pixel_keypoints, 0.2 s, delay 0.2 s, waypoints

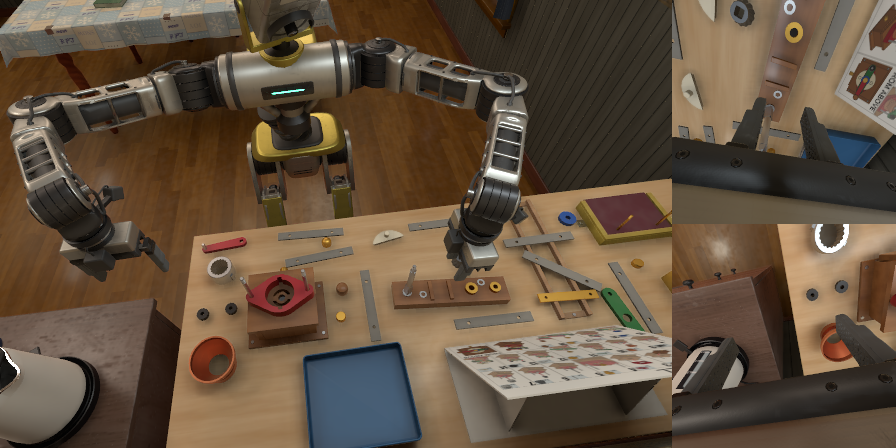R -395 89 698, 4 57 82, 99 -15 5, 110. L 246 84 734, -1 58 81, 12 81 -57, 40. Base. Camera 827, -4 -57 -82

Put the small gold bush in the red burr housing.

R261516500 L688516539667582535656545533 B500500500
